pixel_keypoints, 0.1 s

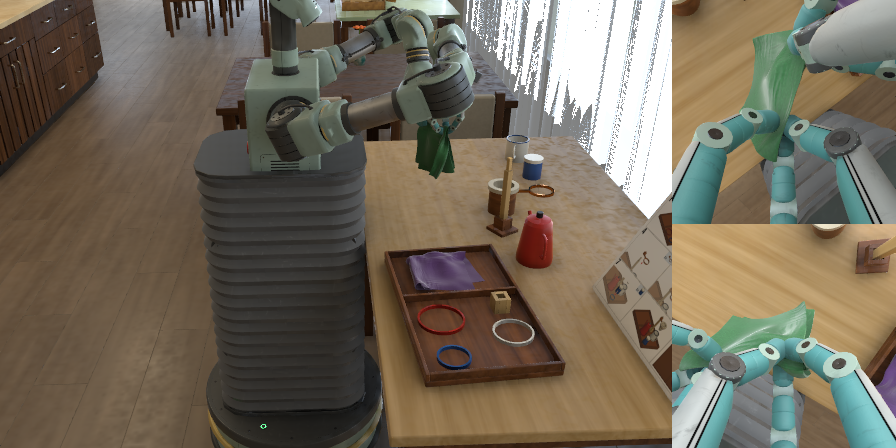R 281 -247 1746, 10 71 70, -2 70 -71, 0, tips 0 -5 148, 5 3 148, -11 6 147. L 230 -272 1796, 11 99 9, -1 9 -100, 0, tips 0 5 148, 12 -6 147, -5 -4 148. Base. Camera 883, -2 -88 -47

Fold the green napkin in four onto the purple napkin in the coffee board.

R604310463609363467609375463t500517490i481489486m520489488 L585285468588357467589356472t500484490i482510489m518511487 B500500500
